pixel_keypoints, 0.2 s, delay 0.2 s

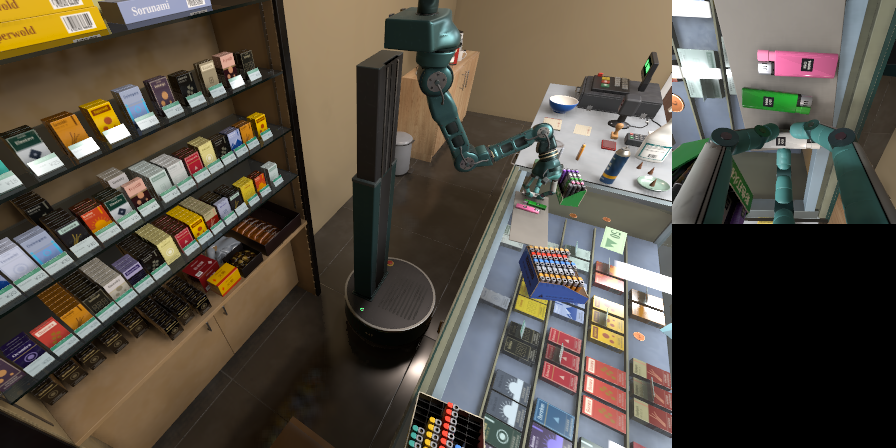R 781 -116 1264, 5 74 67, -49 -56 66, 22, tips 0 -16 150, 15 9 150, -22 13 152. Base. Camera 1826, -5 -74 -67

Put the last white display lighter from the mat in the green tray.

R734410424723455434715450426t500503499i495497497m513493495 B500500500
